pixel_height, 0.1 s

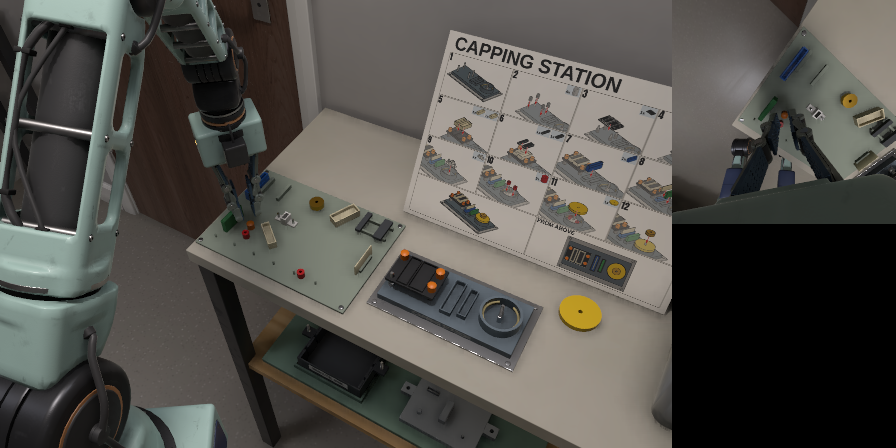R -194 724 704, 0 100 0, 93 0 36, 18. Base. Camera 775, -5 74 67, 100 6 0

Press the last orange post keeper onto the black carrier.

R245205048 B500500500
